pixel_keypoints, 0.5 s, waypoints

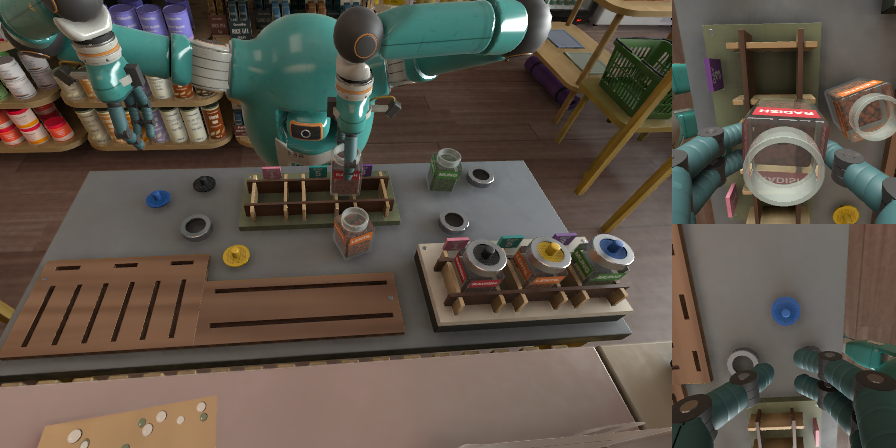R -364 -164 652, -3 64 77, -8 -77 63, 15, tips 0 -17 145, 12 16 146, -12 16 147. L 22 -124 686, -4 63 78, 1 78 -63, 55, tips 0 36 145, 12 -36 147, -12 -36 147. Base. Camera 595, 4 -63 -77

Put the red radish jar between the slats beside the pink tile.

R275275500302375503307360497t500500500i500500500m500500500 L424323498431420505432389492t500466488i500528492m500528492 B500500500
